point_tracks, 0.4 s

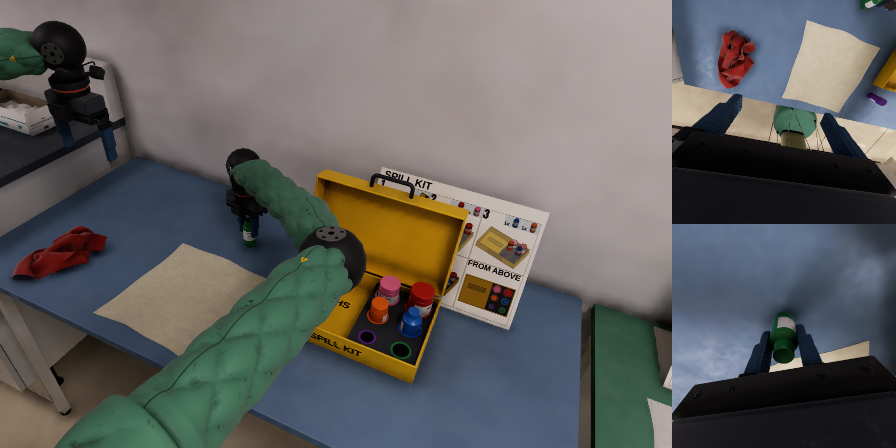R -246 16 1294, -6 79 61, 82 38 -42, 33. L -523 -162 974, -6 79 61, 91 29 -29, 110. Base. Camera 1634, 6 -79 -61
0: (245.1, 193.4, 1.221)
1: (240.8, 225.2, 1.305)
2: (254.9, 232.4, 1.282)
10: (72.2, 91.9, 0.901)
11: (112.2, 154.1, 0.955)
12: (65.7, 139.2, 0.992)
base: (0.000, 0.000, 0.000)

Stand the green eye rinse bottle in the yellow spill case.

0: (247.7, 177.7, 1.176)
1: (244.1, 212.2, 1.258)
2: (256.5, 218.4, 1.239)
10: (72.2, 92.0, 0.901)
11: (112.2, 154.1, 0.956)
12: (65.7, 139.2, 0.993)
